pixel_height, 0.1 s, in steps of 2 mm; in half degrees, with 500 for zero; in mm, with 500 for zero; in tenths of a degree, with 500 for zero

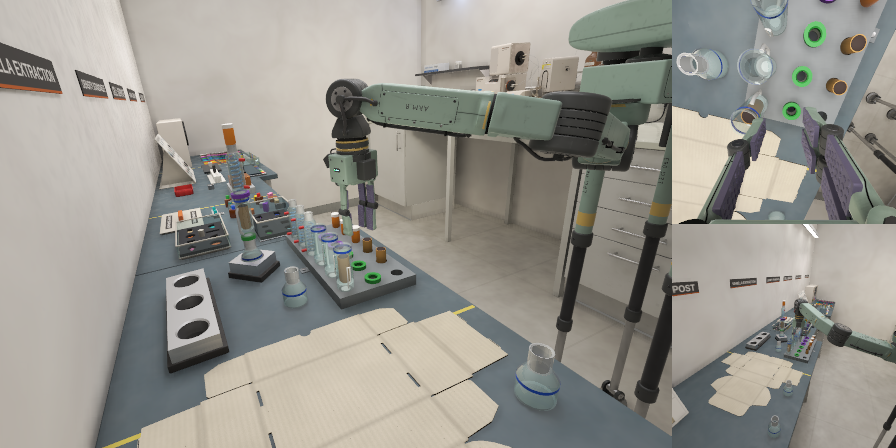R 23 261 676, 0 100 -1, 78 0 62, 40. Base. Camera 1200, -3 36 93, 100 8 0

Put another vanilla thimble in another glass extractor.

R367227457501500500500
